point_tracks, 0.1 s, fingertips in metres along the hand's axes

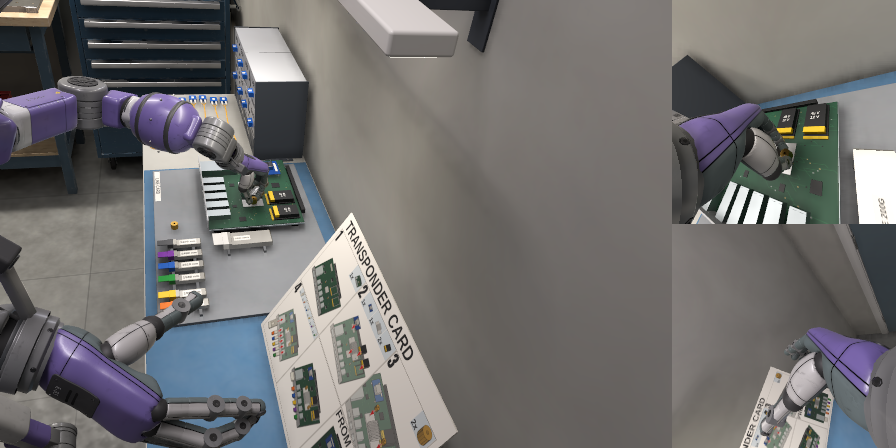R -106 118 484, 68 -13 72, 53 76 -37, 96, tips 15 -12 123, 21 106 124, 4 106 125, -13 107 122. L -199 -61 1281, -13 78 61, -62 42 -66, 0, tips 14 -38 122, 16 -61 123, 7 -44 69, -10 -40 61. Base. Camera 815, 11 -78 -61
0: (82.6, 402.7, 0.397)
1: (190.6, 301.6, 0.505)
2: (248.6, 411.0, 0.462)
3 thumb: (0.015, -0.012, 0.123)
4 index: (0.021, 0.106, 0.124)
5 middle: (0.004, 0.106, 0.125)
6 ring: (-0.013, 0.107, 0.122)
10: (253.4, 154.7, 1.207)
11: (248.8, 199.3, 1.274)
12: (254.8, 196.1, 1.287)
13 thumb: (0.014, -0.038, 0.122)
14 index: (0.016, -0.061, 0.123)
15 middle: (0.007, -0.044, 0.069)
16 ring: (-0.010, -0.040, 0.061)
base: (0.000, 0.000, 0.000)

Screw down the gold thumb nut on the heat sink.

0: (83.3, 401.4, 0.398)
1: (191.1, 300.9, 0.506)
2: (248.9, 410.1, 0.463)
10: (254.0, 154.0, 1.208)
11: (248.6, 197.8, 1.277)
12: (256.6, 196.5, 1.285)
13 thumb: (0.024, -0.085, 0.087)
14 index: (0.028, -0.013, 0.086)
15 middle: (0.007, -0.044, 0.066)
16 ring: (-0.010, -0.040, 0.058)
